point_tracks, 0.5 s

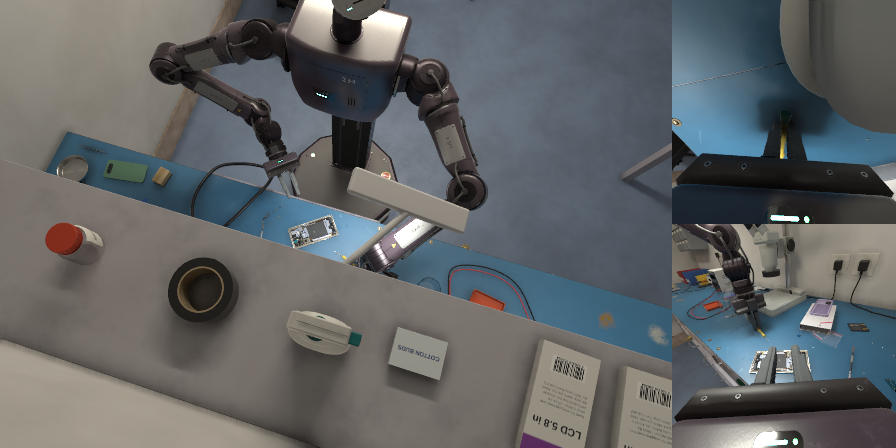R -138 -99 1397, 37 93 6, -92 38 -12, 20. L 74 142 1465, -18 16 97, -55 80 -24, 8. Base. Camera 1459, 0 -28 -96
0: (277.9, 157.2, 1.390)
1: (297.9, 189.9, 1.399)
2: (286.3, 194.4, 1.395)
10: (366.0, 262.6, 1.349)
11: (354.8, 268.6, 1.462)
12: (359.2, 261.8, 1.469)
base: (0.000, 0.000, 0.000)

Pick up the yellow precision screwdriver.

0: (278.2, 158.3, 1.390)
1: (298.1, 190.9, 1.400)
2: (286.6, 195.5, 1.395)
10: (366.0, 262.6, 1.348)
11: (355.4, 267.7, 1.461)
12: (358.6, 262.8, 1.466)
